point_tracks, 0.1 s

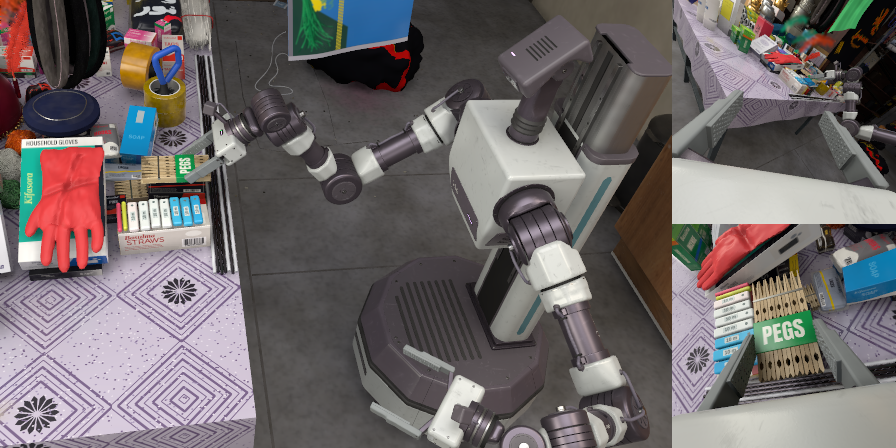R -326 -129 1468, -83 49 26, -21 -72 66, 73. L 99 263 1117, -85 -40 33, 52 -74 43, 104. Camera 1698, 13 -69 -71
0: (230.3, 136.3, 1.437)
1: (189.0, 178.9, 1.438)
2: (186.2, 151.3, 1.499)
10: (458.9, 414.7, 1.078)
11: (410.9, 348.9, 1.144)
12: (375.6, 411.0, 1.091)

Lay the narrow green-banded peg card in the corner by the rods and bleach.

0: (230.4, 148.1, 1.394)
1: (189.1, 192.6, 1.394)
2: (184.4, 165.4, 1.451)
10: (458.9, 414.8, 1.078)
11: (410.9, 349.0, 1.144)
12: (375.7, 411.1, 1.091)
